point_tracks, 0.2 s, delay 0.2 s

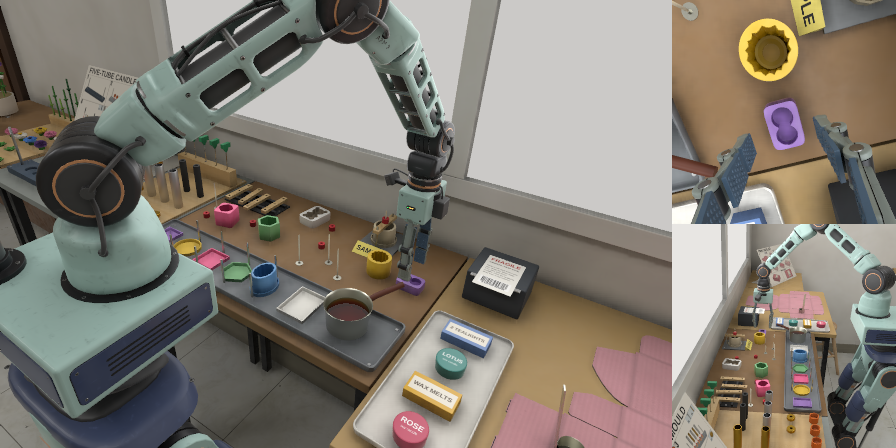R 164 81 968, -3 86 51, 56 -41 72, 64. Base. Camera 634, 3 -86 -52
0: (418.9, 212.1, 0.907)
1: (403.1, 271.0, 0.938)
2: (420.5, 252.3, 0.998)
base: (0.000, 0.000, 0.000)

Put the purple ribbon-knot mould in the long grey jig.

0: (418.1, 219.3, 0.915)
1: (403.2, 276.8, 0.948)
2: (419.3, 259.2, 1.005)
